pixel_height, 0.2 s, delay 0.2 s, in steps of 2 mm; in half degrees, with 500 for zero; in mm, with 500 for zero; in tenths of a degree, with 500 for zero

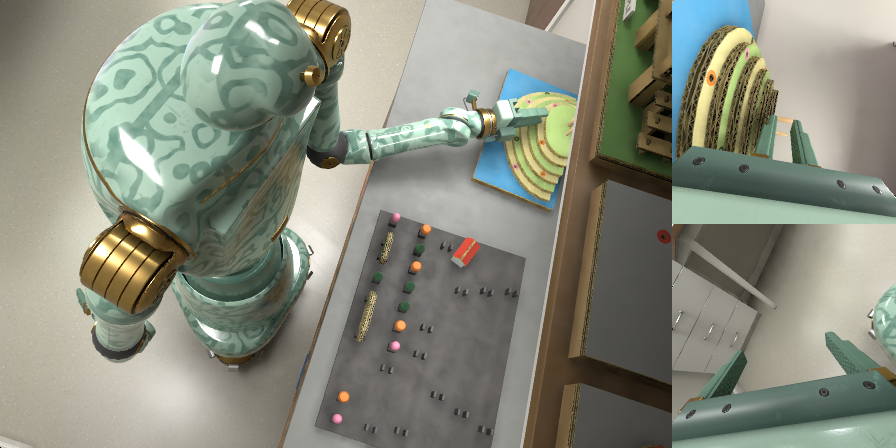R -447 1415 319, -57 53 63, 81 47 34, 110. L 582 999 654, 98 -1 20, -1 -100 -2, 20. Base. Camera 1945, 11 93 35, 99 -11 0

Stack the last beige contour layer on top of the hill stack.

R104288265 L535114474502503503500 B500500500
